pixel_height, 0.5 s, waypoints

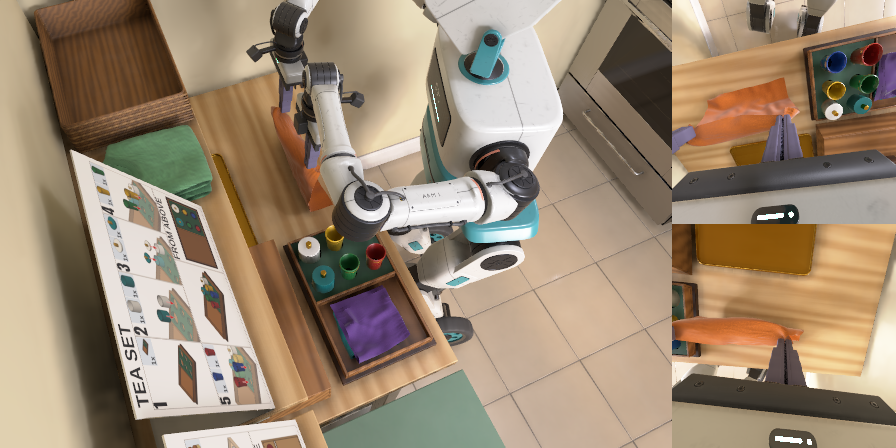R -104 1039 931, -10 99 -4, -35 0 94, 2. L -34 1025 749, -9 99 -4, 35 -1 -94, 2. Base. Camera 1230, 2 87 49, 100 -3 0

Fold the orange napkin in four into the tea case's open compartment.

R272116160499499503498 L297172172499499504499 B500500500
